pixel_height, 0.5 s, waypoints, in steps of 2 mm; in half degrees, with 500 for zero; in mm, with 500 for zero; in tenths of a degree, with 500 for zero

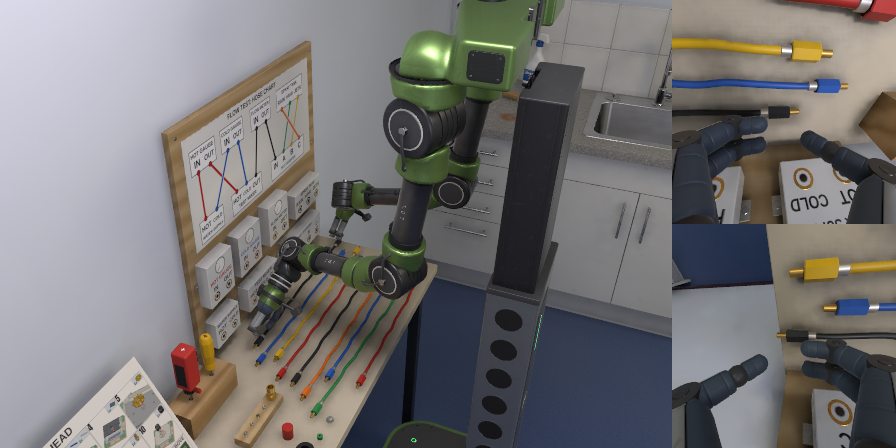R 5 1206 1839, -18 95 25, -40 16 -90, 32, tips 0 -24 129, 12 24 130, -12 24 130. L -212 1206 1358, -34 94 -2, -41 -17 -90, 32, tips 0 25 129, 12 -24 130, -12 -24 130. Base. Camera 2106, 0 54 84, 100 1 0

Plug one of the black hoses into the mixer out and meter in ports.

R340230449495538511495t500503499i500498500m500498500 L259329450514463504496t500498499i500502500m500502500
